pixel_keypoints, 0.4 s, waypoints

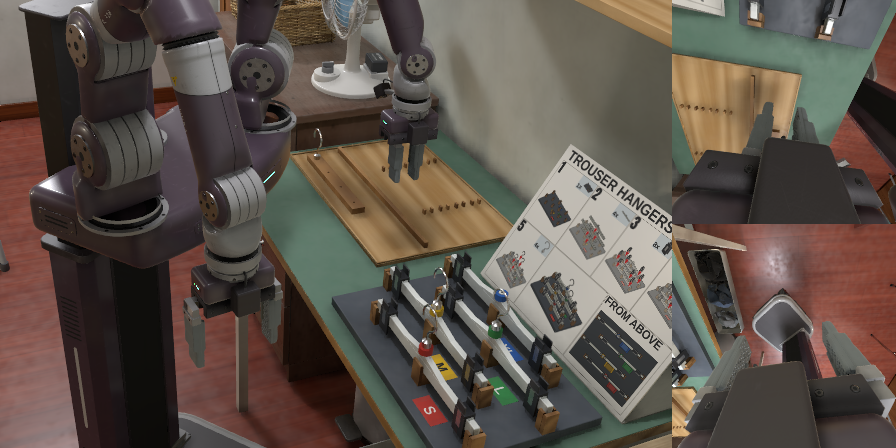R -134 156 1091, -6 84 54, -86 24 -46, 94. L 126 -95 1537, -5 85 52, -93 16 -34, 28. Base. Camera 931, 6 -84 -53

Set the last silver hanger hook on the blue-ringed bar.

R397564500436655500358694500 L543302584527388582548383581 B500500500
